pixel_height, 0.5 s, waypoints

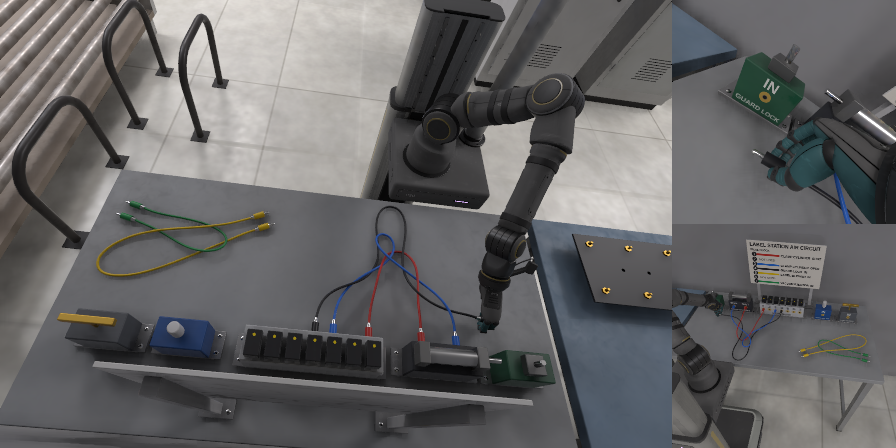R 443 791 233, 17 99 -3, -25 1 -97, 10, tips 12 26 104, 21 48 105, 6 49 105. Base. Camera 825, 9 85 52, 99 -11 0

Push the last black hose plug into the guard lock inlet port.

R500305046501561490490t506520493i497489495m499491496 B500500500
